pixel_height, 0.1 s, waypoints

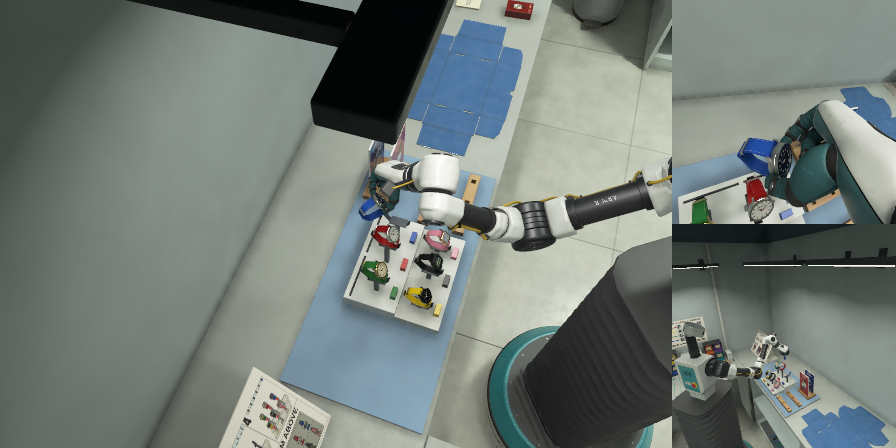R 26 1074 668, -26 96 -14, -48 0 88, 24, tips 15 20 124, 15 72 125, 6 45 62, -10 43 56, -22 42 51. Base. Camera 1397, -6 87 49, 100 7 0

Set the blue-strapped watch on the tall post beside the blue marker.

R378200323500500500484t501514498i502485497m500499501r500500500l500500500 B473521419
